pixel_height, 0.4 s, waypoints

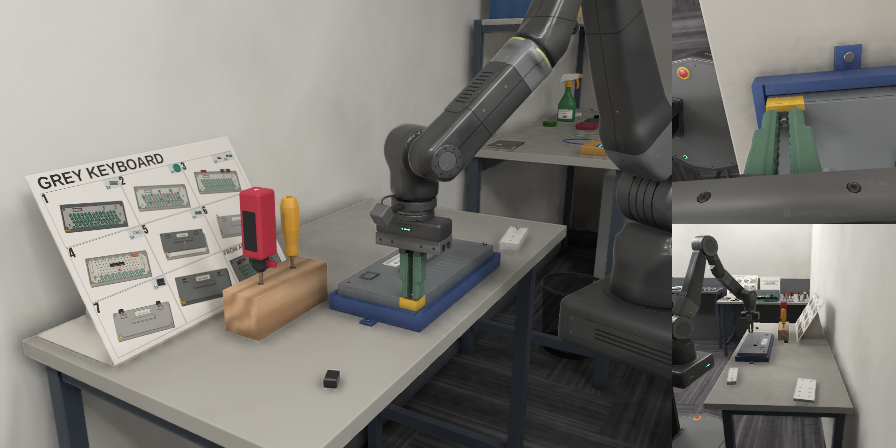R 115 388 935, 0 100 0, -83 0 56, 8. Base. Camera 448, -1 28 96, 100 2 0

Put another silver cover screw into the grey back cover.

R412288060500500500512 B500500500
